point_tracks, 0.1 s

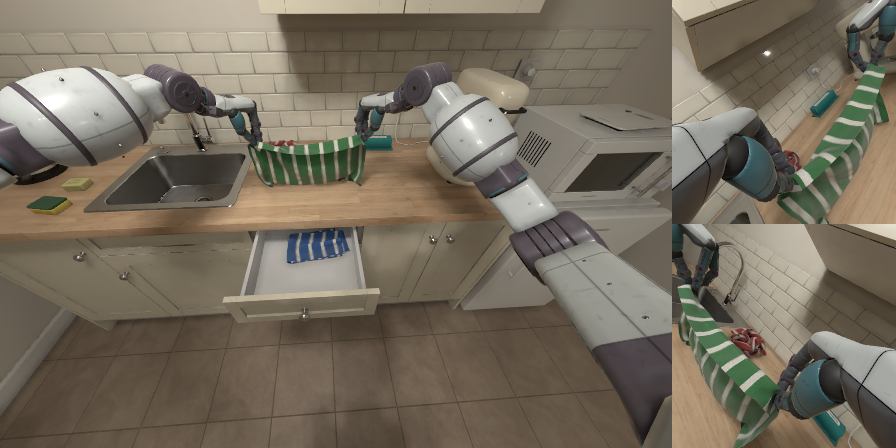R 98 -297 749, -17 51 85, -55 -76 35, 0, tips 23 54 153, 30 74 154, 6 64 156. L -260 -280 725, 13 48 87, -43 82 -38, 0, tips 20 -46 154, 30 -62 155, 6 -62 153. Base. Head -5 45. Camera 1448, 0 -71 -71
0: (375.6, 99.2, 0.648)
1: (366.0, 136.1, 0.746)
2: (362.4, 132.3, 0.753)
3: (0.023, 0.054, 0.153)
4: (0.030, 0.074, 0.154)
5: (0.006, 0.064, 0.156)
10: (235.4, 101.4, 0.621)
11: (252.9, 138.7, 0.722)
12: (256.4, 134.5, 0.729)
13: (0.020, -0.046, 0.154)
14: (0.030, -0.062, 0.155)
15: (0.006, -0.062, 0.153)
base: (0.000, 0.000, 0.000)
head: (-0.086, 0.785)

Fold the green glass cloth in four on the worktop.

0: (375.5, 99.2, 0.649)
1: (365.9, 136.0, 0.747)
2: (362.3, 132.3, 0.754)
3: (0.023, 0.067, 0.148)
4: (0.029, 0.067, 0.152)
5: (0.007, 0.057, 0.152)
10: (235.8, 101.7, 0.623)
11: (253.2, 139.0, 0.723)
12: (256.7, 134.9, 0.731)
13: (0.023, -0.064, 0.148)
14: (0.029, -0.051, 0.150)
15: (0.006, -0.059, 0.152)
